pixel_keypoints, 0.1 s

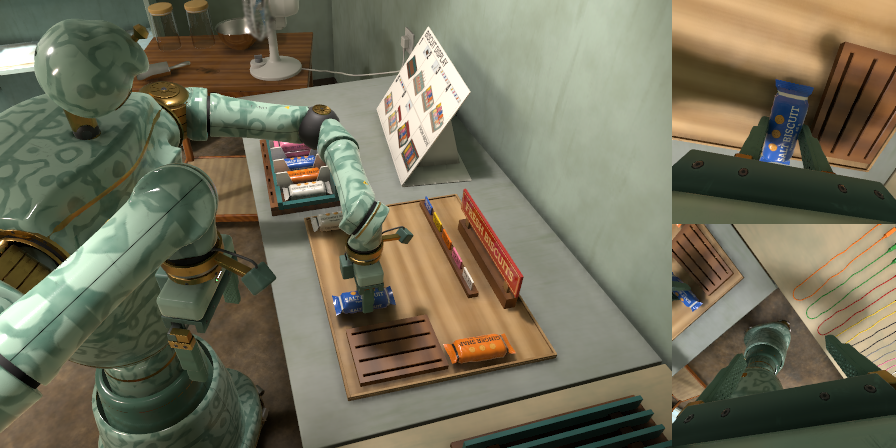R -152 135 648, 3 75 66, -18 66 -73, 110. L 57 146 1023, 4 75 66, 19 64 -75, 41. Base. Camera 838, -3 -75 -66

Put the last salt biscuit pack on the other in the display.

R359560500397600500360725500 L526514474530597478523567474 B500500500
